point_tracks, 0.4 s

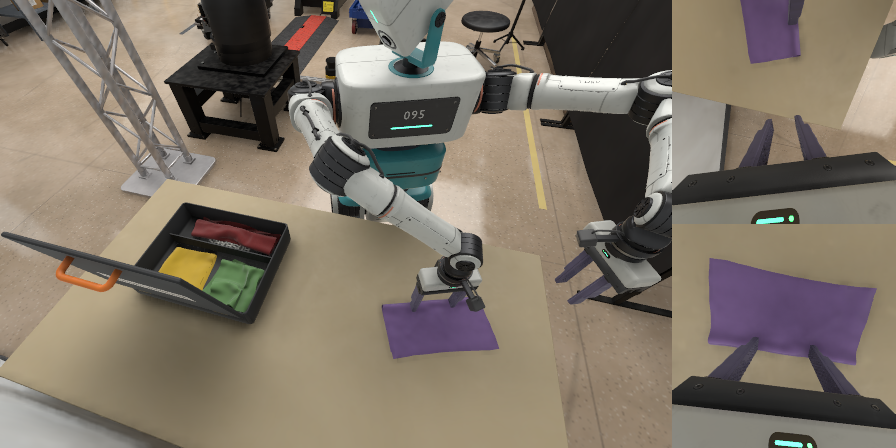R 258 212 795, 1 61 79, -99 9 -5, 94. L 520 144 668, 2 61 79, -11 -79 61, 40. Base. Camera 780, -2 -61 -79
0: (444.7, 282.5, 0.700)
1: (452.9, 300.6, 0.798)
2: (411.1, 305.0, 0.792)
10: (605.9, 260.2, 0.573)
11: (561.0, 275.8, 0.686)
12: (576.7, 300.6, 0.649)
base: (0.000, 0.000, 0.000)

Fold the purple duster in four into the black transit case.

0: (444.7, 282.3, 0.700)
1: (453.2, 300.4, 0.799)
2: (410.7, 304.9, 0.793)
10: (605.9, 260.2, 0.573)
11: (561.0, 275.7, 0.686)
12: (576.8, 300.6, 0.649)
